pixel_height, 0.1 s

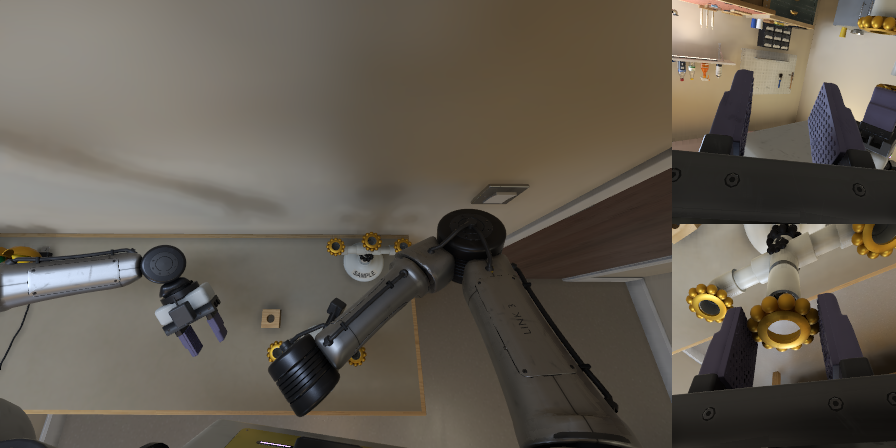R -44 580 -56, -1 100 0, 96 1 -28, 46. L -257 586 -23, 44 43 -79, 87 0 49, 43. Base. Head 7 69. Camera 821, 0 93 36, 100 0 0

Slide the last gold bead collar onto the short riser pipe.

R313357239500500500496 L208338235500500500500 B500500500
